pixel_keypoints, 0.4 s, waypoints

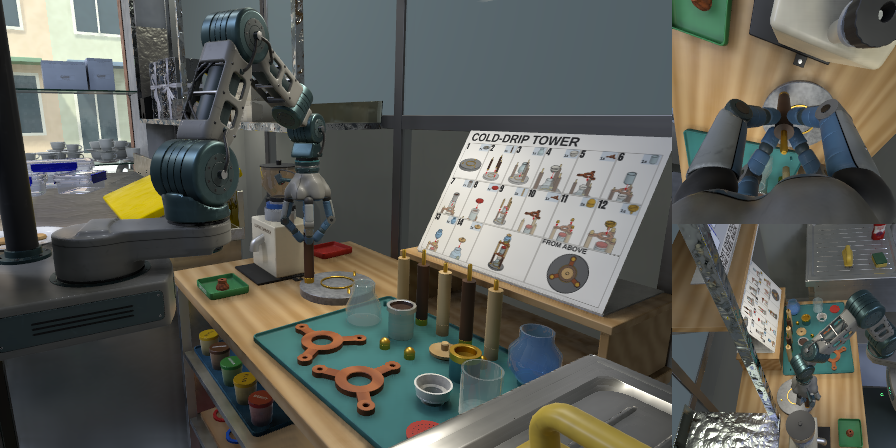R -68 30 1164, 1 97 22, 99 -3 10, 19, tips 0 -19 155, 19 0 155, 0 19 155, -19 0 155. Base. Camera 1192, 0 -97 -23

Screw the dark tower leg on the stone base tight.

R471444500462516498481514502t500498500i502500500m500502500r498500500 B500500500
